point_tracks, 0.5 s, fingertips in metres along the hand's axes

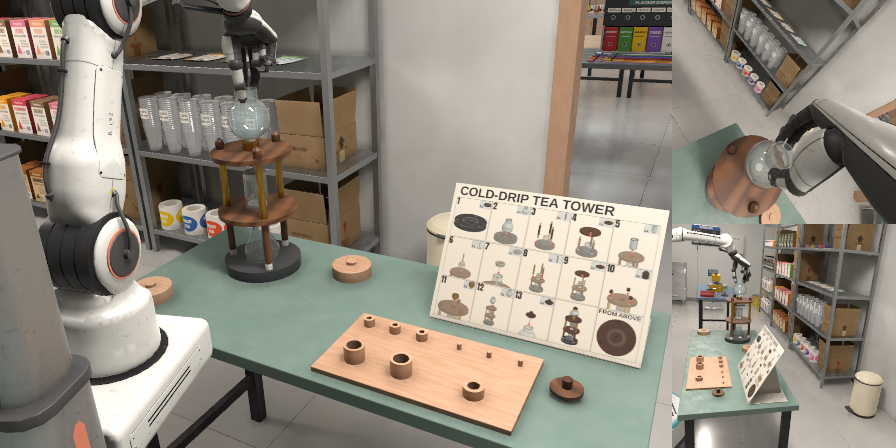R -213 -314 1453, 5 92 39, 11 -39 91, 46, tips 21 29 176, 34 96 178, 9 97 178, -14 61 79, -31 60 72. Camera 731, -5 -92 -39
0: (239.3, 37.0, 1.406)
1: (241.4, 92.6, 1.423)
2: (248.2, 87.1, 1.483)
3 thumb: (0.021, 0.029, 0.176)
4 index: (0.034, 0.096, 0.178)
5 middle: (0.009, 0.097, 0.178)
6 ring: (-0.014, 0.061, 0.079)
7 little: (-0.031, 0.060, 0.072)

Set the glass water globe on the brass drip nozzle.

0: (239.2, 39.2, 1.408)
1: (241.3, 94.8, 1.424)
2: (248.2, 89.2, 1.485)
3 thumb: (0.021, 0.028, 0.176)
4 index: (0.034, 0.097, 0.178)
5 middle: (0.009, 0.098, 0.178)
6 ring: (-0.014, 0.061, 0.080)
